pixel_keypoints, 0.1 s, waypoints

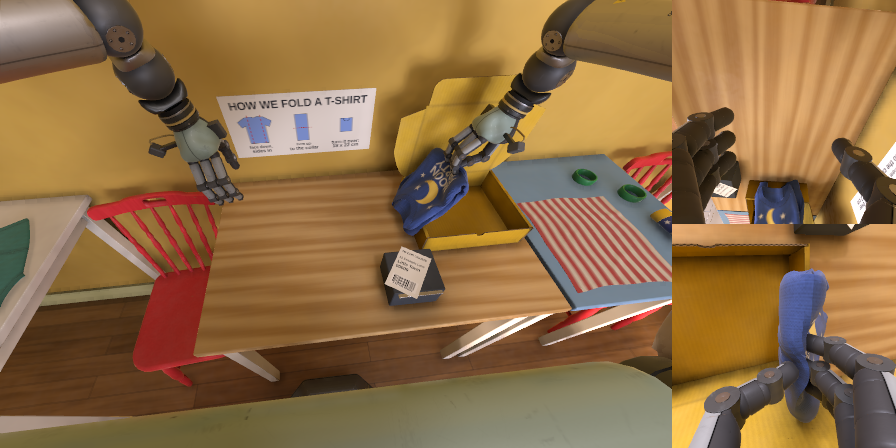R 317 -148 645, -32 59 74, -94 -10 -32, 0, tips 0 4 138, 23 25 146, 0 16 150, -23 24 147. L -236 -101 578, 24 57 79, -11 -79 60, 90, tips 0 54 145, 23 -53 146, 0 -53 147, -23 -53 147. Base. Head -6 53. Camera 624, 0 -60 -80

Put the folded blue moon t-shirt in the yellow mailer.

R668357533635419529629417529t500514489i500500500m500473488r500500500 L358366499397408500391458501t500500500i500501500m500500500r500500500 B500500500 E500500
